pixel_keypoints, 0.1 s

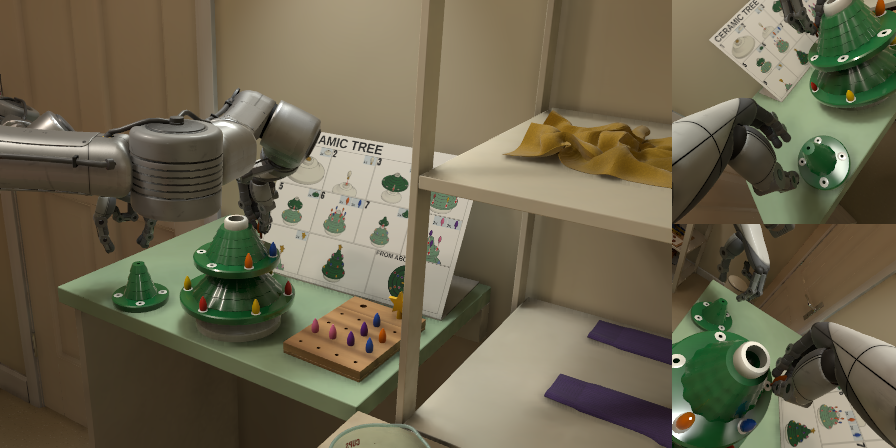R -132 -1 1343, 5 86 52, -58 -40 71, 3, tips 17 40 134, 26 59 136, 7 59 135, -11 47 60. L -383 33 1400, -2 93 36, -82 19 -53, 44, tips 14 -21 134, 25 -81 135, 7 -81 135, -11 -44 71. Base. Camera 655, 2 -93 -36

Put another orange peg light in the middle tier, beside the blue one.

R418410497426503501421497498t499509497i499495498m500496498r500500500 L286433500t500500500i500500500m500500500r500500500 B500500500
